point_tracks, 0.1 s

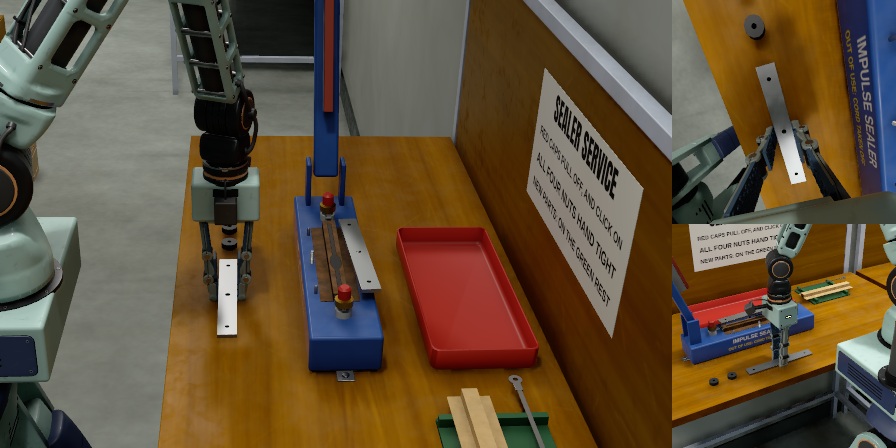R -162 91 1476, -4 88 47, 100 -1 9, 27. Base. Camera 806, 4 -88 -47
0: (225.4, 213.0, 1.419)
1: (210.7, 284.3, 1.474)
2: (242.6, 283.8, 1.478)
base: (0.000, 0.000, 0.000)

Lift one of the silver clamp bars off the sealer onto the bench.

0: (225.4, 213.0, 1.419)
1: (206.6, 284.4, 1.473)
2: (246.7, 283.8, 1.479)
